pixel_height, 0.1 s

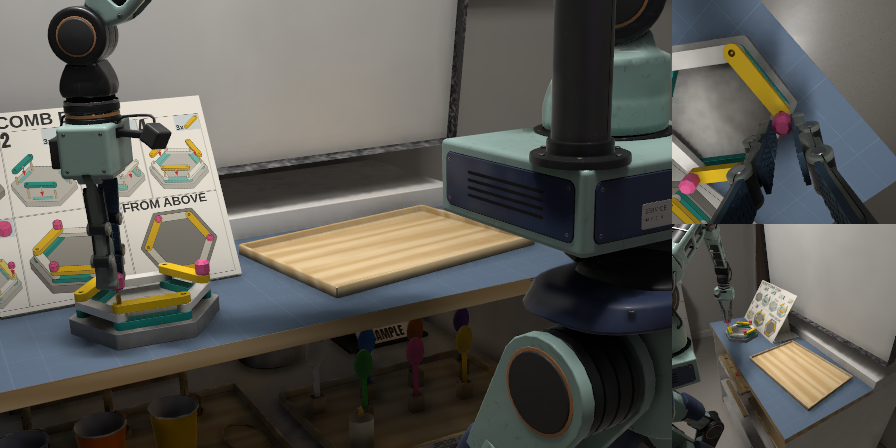R -290 315 1015, -1 100 1, -4 1 -100, 18. Base. Camera 416, -1 26 97, 100 4 0

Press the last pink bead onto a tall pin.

R110271096500500500482
